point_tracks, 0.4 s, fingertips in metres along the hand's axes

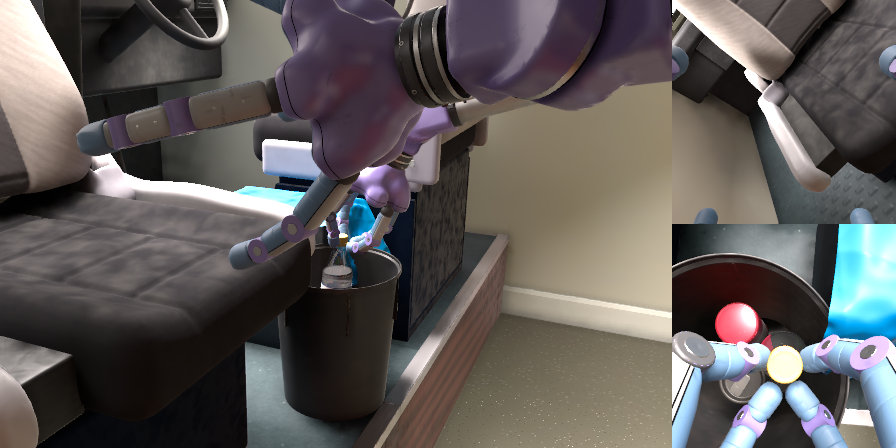R 23 33 1292, -43 81 40, 82 16 54, 24, tips 0 -29 178, 28 2 178, 0 15 172, -16 0 172. L -97 -81 535, -82 12 55, 52 -23 82, 195, tips 0 110 179, 110 0 179, 0 -110 179, -110 0 179. Camera 713, 1 -95 -30
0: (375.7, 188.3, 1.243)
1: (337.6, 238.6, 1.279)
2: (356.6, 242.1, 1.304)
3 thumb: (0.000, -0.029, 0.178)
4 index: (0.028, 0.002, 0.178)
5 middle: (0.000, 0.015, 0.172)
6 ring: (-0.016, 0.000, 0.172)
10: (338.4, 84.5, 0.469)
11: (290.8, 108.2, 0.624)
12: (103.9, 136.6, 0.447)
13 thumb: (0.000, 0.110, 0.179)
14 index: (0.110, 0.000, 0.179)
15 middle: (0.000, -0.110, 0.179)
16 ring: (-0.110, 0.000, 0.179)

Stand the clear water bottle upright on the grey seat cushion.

0: (373.8, 191.0, 1.237)
1: (337.6, 239.8, 1.283)
2: (350.6, 242.8, 1.297)
3 thumb: (0.001, -0.019, 0.173)
4 index: (0.014, -0.006, 0.171)
5 middle: (0.000, 0.016, 0.172)
10: (338.5, 84.6, 0.469)
11: (290.9, 108.2, 0.624)
12: (104.0, 136.6, 0.447)
